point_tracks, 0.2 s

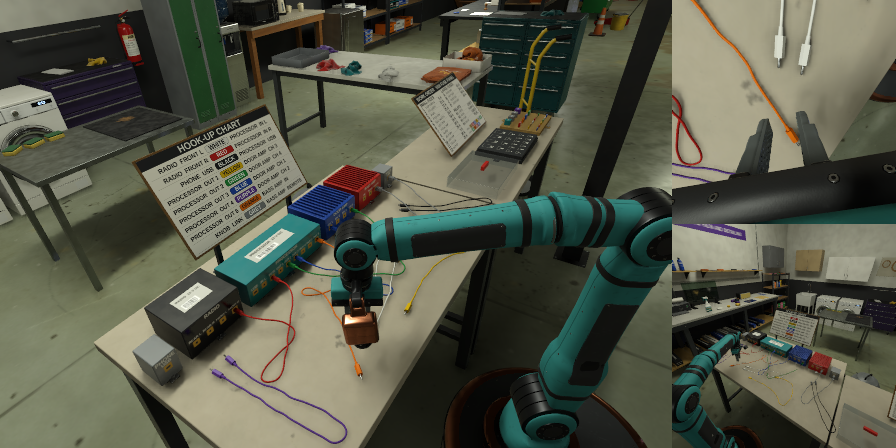R 51 228 941, 5 83 55, 100 -3 -5, 28. Base. Camera 815, -5 -82 -57
0: (355.7, 282.2, 0.875)
1: (346.5, 321.2, 0.942)
2: (367.1, 321.0, 0.940)
base: (0.000, 0.000, 0.000)

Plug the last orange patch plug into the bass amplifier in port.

0: (354.9, 309.8, 0.837)
1: (346.0, 349.7, 0.902)
2: (366.8, 345.3, 0.908)
